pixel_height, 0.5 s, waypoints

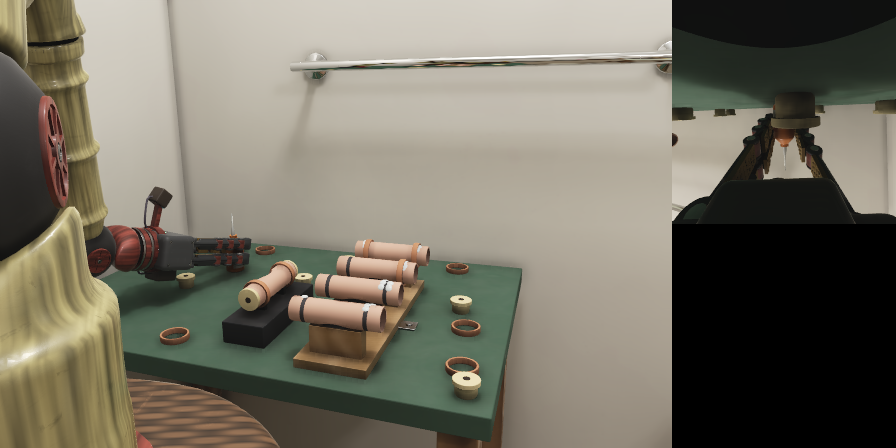R -188 296 957, 56 26 78, -81 1 58, 30. Camera 336, -1 26 97, 100 2 0

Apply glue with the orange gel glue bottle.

R231237061496504503497
